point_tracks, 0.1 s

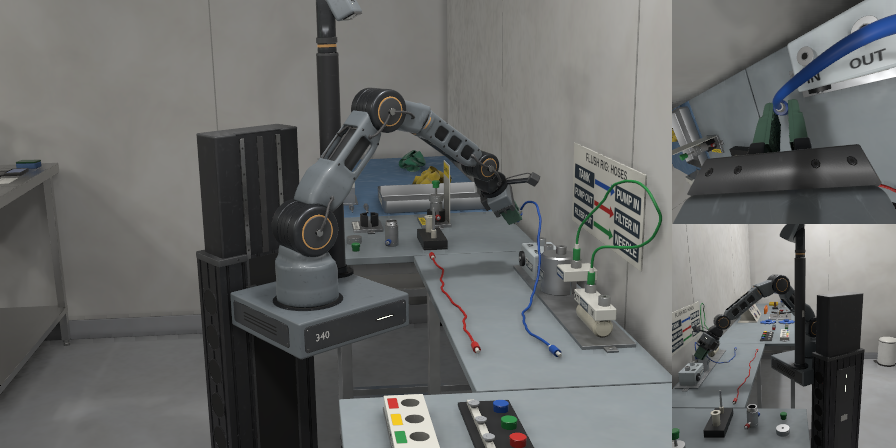R 457 -22 2210, 54 66 52, -5 65 -76, 14. Base. Camera 665, -4 -97 -23
0: (491.3, 182.6, 2.147)
1: (511.3, 210.2, 2.223)
2: (512.7, 218.5, 2.197)
base: (0.000, 0.000, 0.000)

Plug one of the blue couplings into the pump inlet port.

0: (496.2, 183.8, 2.144)
1: (518.7, 213.3, 2.208)
2: (520.5, 217.6, 2.191)
